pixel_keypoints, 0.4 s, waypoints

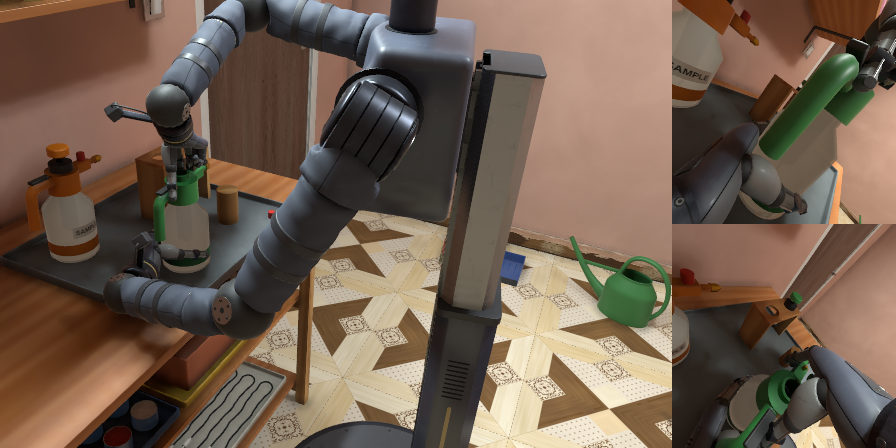R -317 -84 1221, -9 87 49, 2 -49 87, 96, tips 12 -13 122, 24 104 125, 7 107 125, -10 40 66, -21 39 59. L -311 38 1290, 70 -11 70, 64 52 -56, 95, tips 15 3 125, 21 -112 119, 4 -102 126, -12 -102 123, -28 -105 101. Base. Camera 1558, 6 -87 -49

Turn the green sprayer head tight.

R341353502319445521369428486t504502501i500501500m498499500r500500500l499500499 L302537500366544504343507497t498467501i500507503m500525499r500505501l500500500 B500500500
